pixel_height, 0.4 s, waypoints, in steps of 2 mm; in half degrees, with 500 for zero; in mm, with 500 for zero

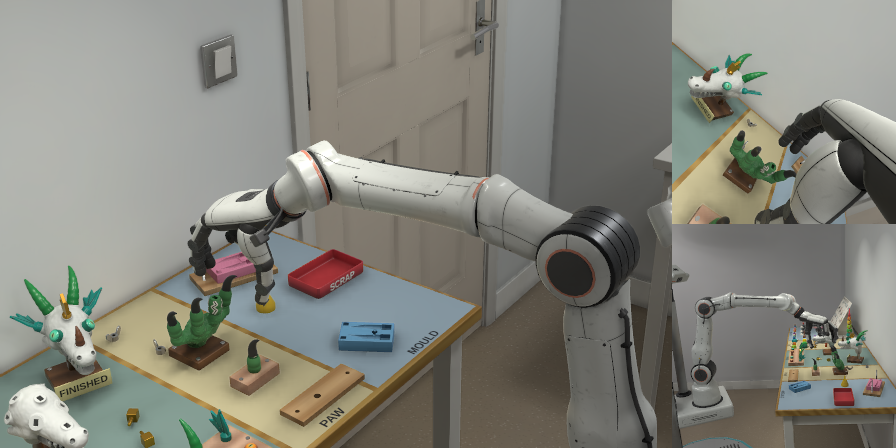R -203 830 1395, -12 98 17, -80 -20 56, 99, tips 21 8 177, 33 127 178, 9 128 178, -14 57 94, -30 55 84. Camera 1810, -2 47 88, 100 4 0

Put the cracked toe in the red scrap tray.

R227271490496492510464t500519500i500482500m500480500r500500500l501500500
